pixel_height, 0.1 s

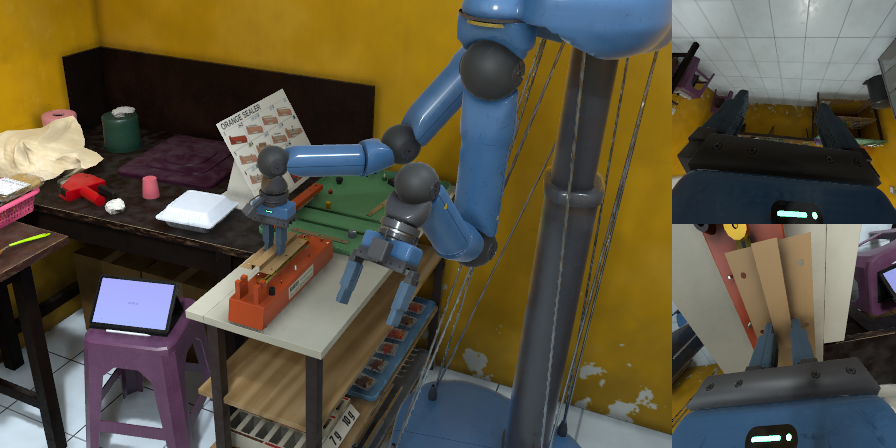R -134 822 1508, 0 100 0, -91 0 42, 22. L 66 654 994, -35 83 -44, 78 0 -62, 94. Base. Camera 932, 1 45 89, 100 -2 0

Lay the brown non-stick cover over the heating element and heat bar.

R274246109500500500478 L368306278 B500500500
